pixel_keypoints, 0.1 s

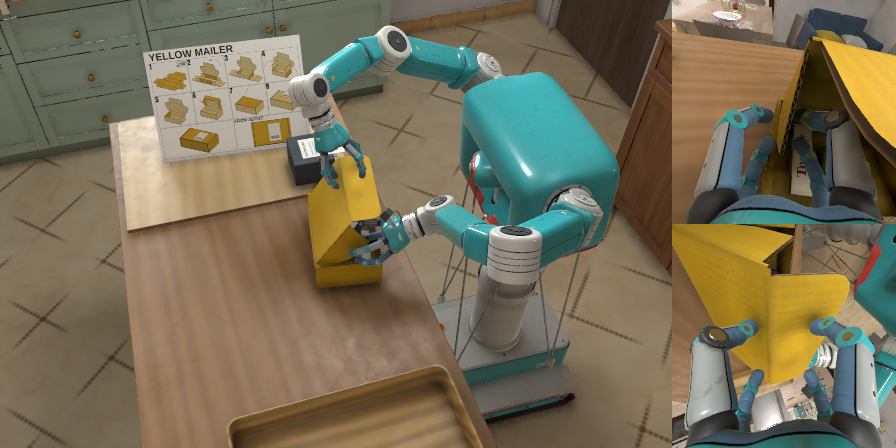R 26 -115 1614, 40 82 40, 68 3 -73, 75, tips 0 -44 123, 44 0 123, 0 44 123, -44 0 123. L 44 55 1596, -91 35 22, -39 -90 -20, 37, tips 0 25 123, 25 0 123, 0 -25 123, -25 0 123. Base. Camera 1329, -2 -68 -73

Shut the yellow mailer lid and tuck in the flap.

R489356500496425502526423498t500500500i500500500m500500500r500500500 L571508495517518500526548498t500501500i500500500m500500500r500500500 B500500500
